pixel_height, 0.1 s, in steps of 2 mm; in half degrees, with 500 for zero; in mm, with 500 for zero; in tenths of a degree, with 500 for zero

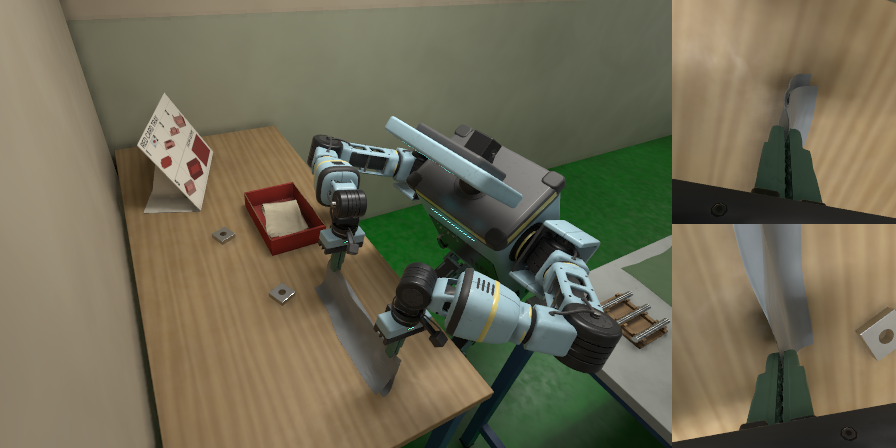R 49 783 778, -9 99 -5, -89 -11 -45, 2. L 177 782 518, -9 100 -5, -88 -10 -46, 2. Base. Camera 1688, 4 63 77, 100 -6 0

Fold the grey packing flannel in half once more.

R336265452499500501498 L392350452499500501498 B500500500
